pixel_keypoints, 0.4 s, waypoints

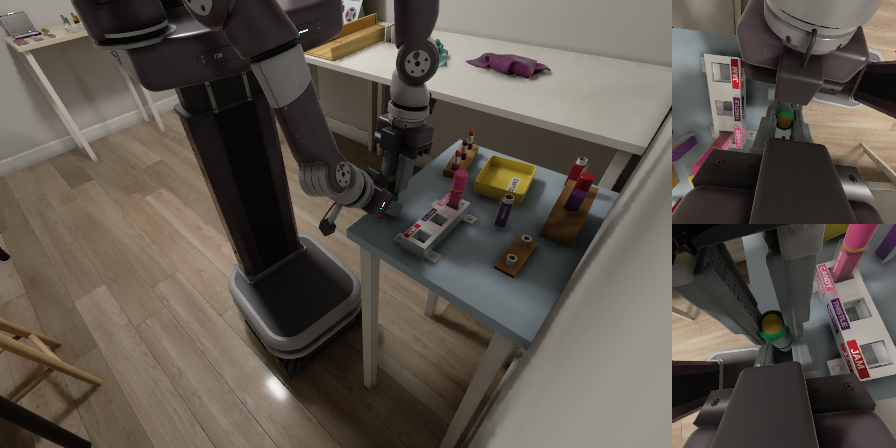R 111 -38 710, 58 16 80, 66 49 -57, 24. L 116 -83 679, -6 80 60, -66 -48 58, 24. Base. Camera 490, -7 -73 -68

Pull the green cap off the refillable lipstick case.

R522452505549470495556476515 L577306464560398459568405479 B500500500
